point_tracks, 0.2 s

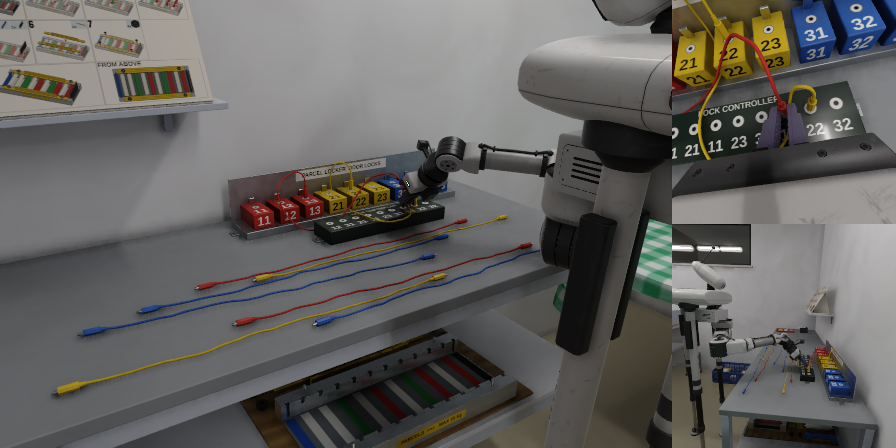R 186 -65 1410, -35 42 84, 85 -22 47, 11. Base. Camera 511, 0 -93 -36
0: (427.6, 175.8, 1.310)
1: (400.5, 199.6, 1.403)
2: (409.8, 197.2, 1.417)
base: (0.000, 0.000, 0.000)

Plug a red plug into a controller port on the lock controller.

0: (426.8, 181.1, 1.316)
1: (401.9, 204.6, 1.411)
2: (407.8, 203.1, 1.420)
